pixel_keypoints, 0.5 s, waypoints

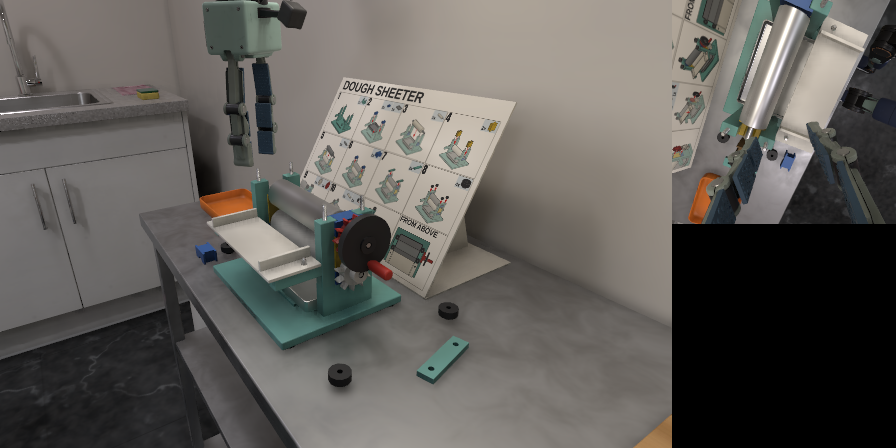R -114 -112 657, 2 92 39, -33 38 -86, 56. Base. Camera 1171, -2 -92 -40

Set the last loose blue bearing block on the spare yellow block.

R373313627382419615381440623 B500500500
